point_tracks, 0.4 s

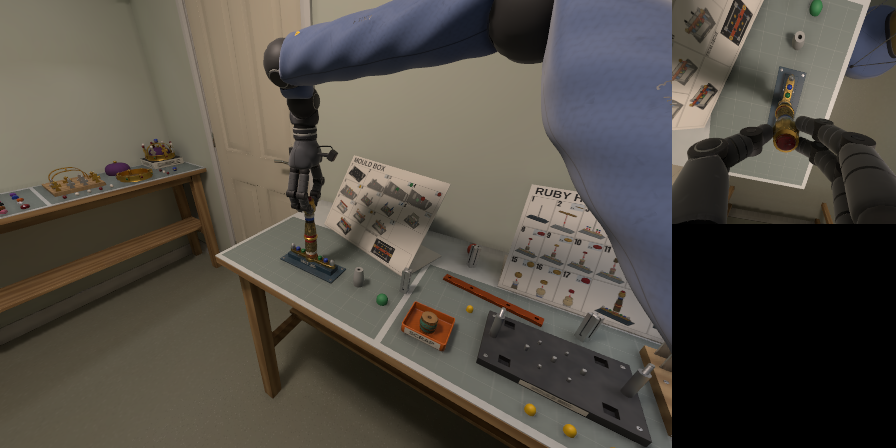R -76 -59 743, 1 88 47, -43 43 -80, 26, tips 0 -25 176, 15 24 178, -15 24 177. Base. Head 2 28. Camera 1364, 0 -88 -47
0: (305.8, 160.2, 0.687)
1: (312.4, 199.4, 0.761)
2: (304.0, 205.3, 0.725)
3: (0.000, -0.025, 0.176)
4: (0.015, 0.024, 0.178)
5: (-0.015, 0.024, 0.177)
base: (0.000, 0.000, 0.000)
head: (0.034, 0.488)

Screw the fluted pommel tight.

0: (306.0, 160.7, 0.686)
1: (314.0, 202.0, 0.747)
2: (303.0, 203.5, 0.738)
3: (0.000, 0.001, 0.164)
4: (0.015, 0.002, 0.170)
5: (-0.015, 0.004, 0.170)
